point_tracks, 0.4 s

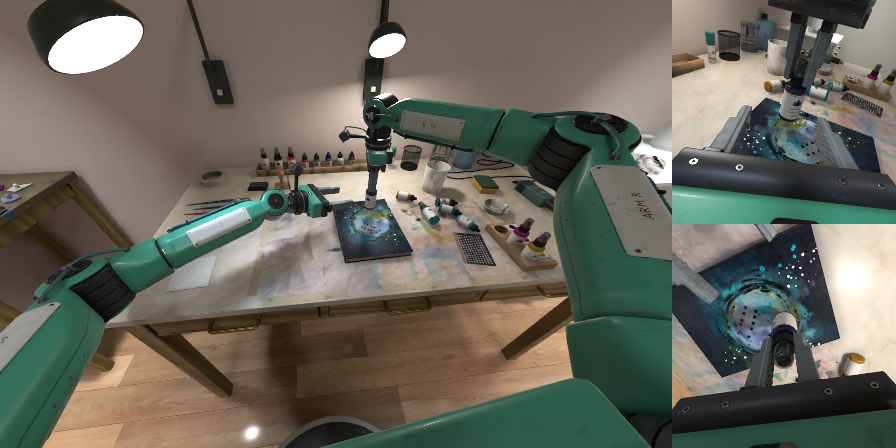R 110 -119 686, -1 75 66, 5 -66 75, 22. L 18 -83 679, 88 -17 45, 46 57 -68, 72. Base. Camera 495, 0 -75 -66
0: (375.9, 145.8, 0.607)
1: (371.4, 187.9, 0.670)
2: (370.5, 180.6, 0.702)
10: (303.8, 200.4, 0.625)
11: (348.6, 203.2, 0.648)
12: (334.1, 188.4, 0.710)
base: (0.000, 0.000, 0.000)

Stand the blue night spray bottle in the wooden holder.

0: (415.7, 148.7, 0.594)
1: (406.7, 189.3, 0.666)
2: (405.4, 185.6, 0.681)
10: (293.4, 194.7, 0.598)
11: (340.5, 197.9, 0.621)
12: (326.2, 183.0, 0.683)
